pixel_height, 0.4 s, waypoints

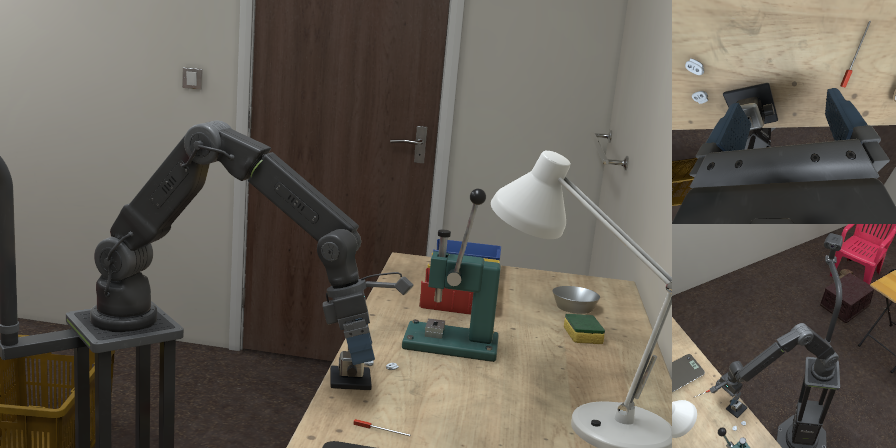R 83 609 1447, 30 94 -13, -1 -14 -99, 94. Camera 699, 2 26 97, 100 -6 0

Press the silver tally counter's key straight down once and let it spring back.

R360353076
